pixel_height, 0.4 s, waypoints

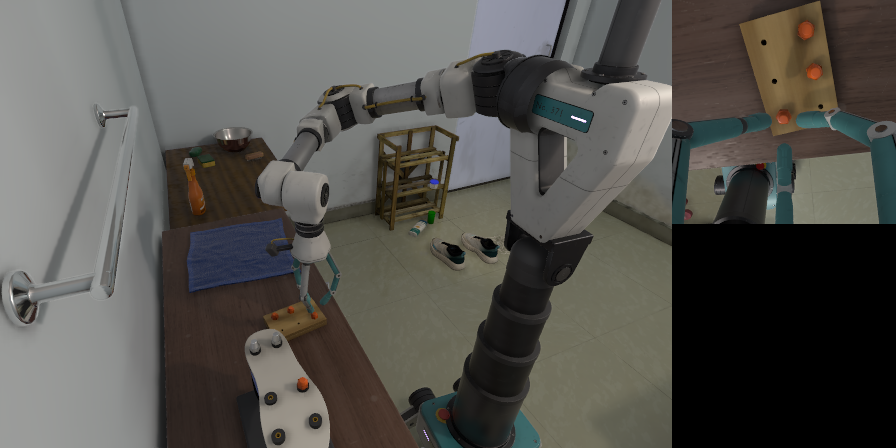R -55 633 649, 1 100 0, 26 0 97, 28, tips 0 -20 199, 18 10 200, -17 11 200. Base. Camera 701, 0 54 84, 100 0 0

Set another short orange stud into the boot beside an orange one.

R313310040500498500500t500500500i500500500m500500500 B500500500
